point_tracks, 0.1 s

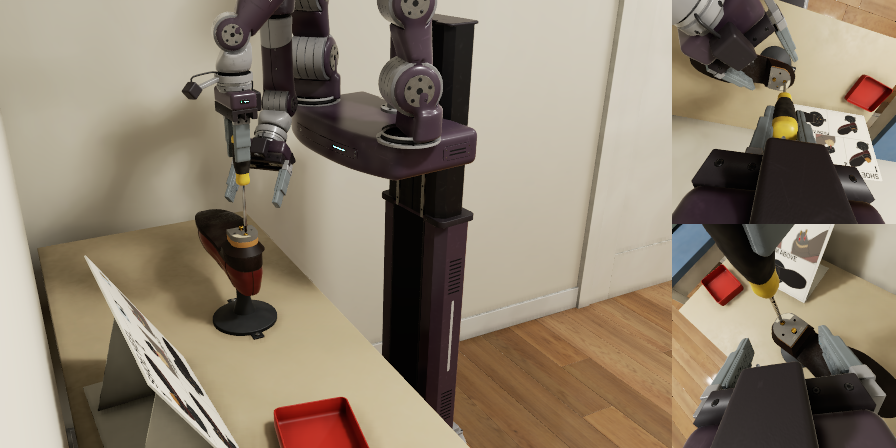R -168 -54 1424, -21 92 -33, -95 -12 29, 94. L -185 -136 1331, 1 92 39, 48 34 -81, 29. Base. Camera 795, -1 -92 -40
0: (266.9, 144.2, 1.463)
1: (278.5, 199.3, 1.408)
2: (227.3, 193.4, 1.441)
10: (233.5, 88.8, 1.283)
11: (242.4, 154.8, 1.311)
12: (233.0, 148.2, 1.350)
base: (0.000, 0.000, 0.000)

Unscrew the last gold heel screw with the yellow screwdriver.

0: (267.0, 144.2, 1.463)
1: (278.5, 199.3, 1.408)
2: (227.4, 193.4, 1.441)
10: (233.3, 92.5, 1.286)
11: (239.6, 156.2, 1.326)
12: (235.4, 153.5, 1.342)
